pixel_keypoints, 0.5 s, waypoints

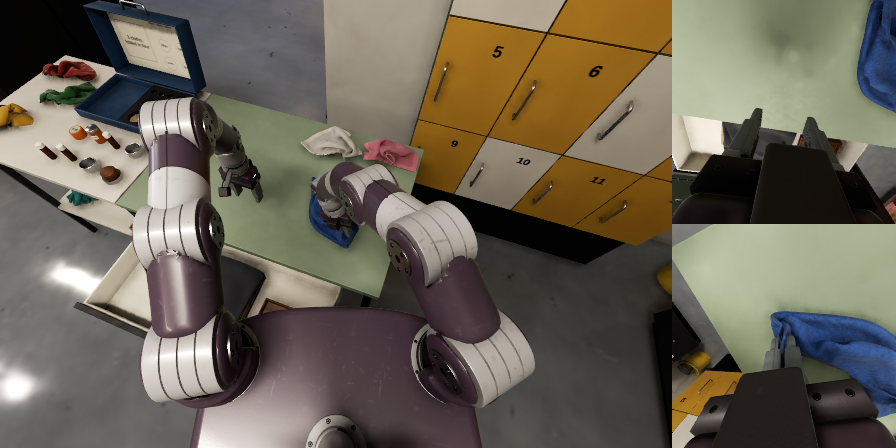R 33 24 963, 27 54 80, -88 -20 43, 8. L -265 -91 914, 0 49 87, 94 30 -17, 60. Base. Head 0 60. Camera 1023, 0 -50 -87

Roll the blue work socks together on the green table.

R488478524505510519500508516 L401416500 B500500500
